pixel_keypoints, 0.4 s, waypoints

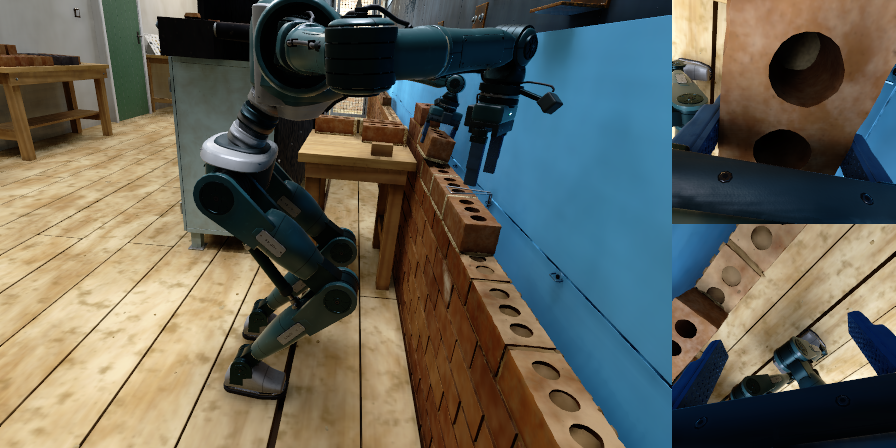R 264 -94 700, -8 91 40, -57 28 -77, 110. L 363 -298 1407, -24 88 40, 97 24 5, 85. Base. Camera 979, 7 -91 -40

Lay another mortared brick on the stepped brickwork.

R659319499652412499632432499 L607327505613380503588376507 B500500500
